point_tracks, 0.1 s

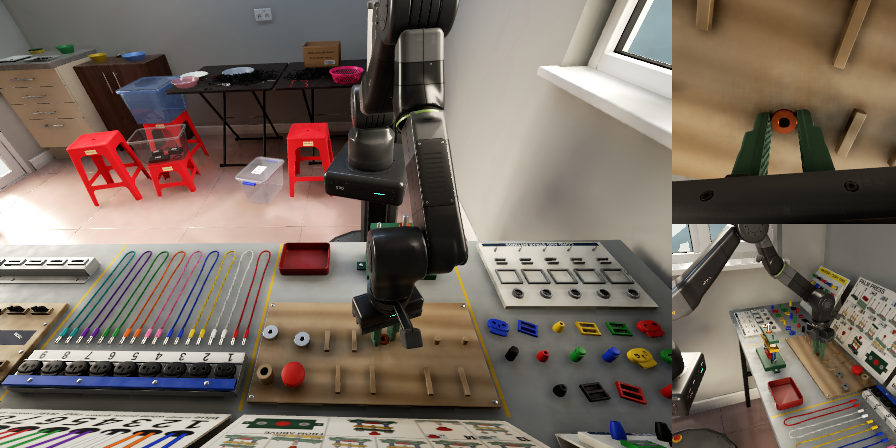R 91 213 570, 4 76 65, -95 23 -21, 20. Base. Camera 1318, -5 -76 -64
0: (387.1, 297.1, 0.492)
1: (392.4, 331.7, 0.574)
2: (373.0, 338.3, 0.565)
base: (0.000, 0.000, 0.000)

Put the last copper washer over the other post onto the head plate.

0: (387.2, 288.5, 0.490)
1: (387.8, 326.0, 0.569)
2: (377.9, 329.3, 0.565)
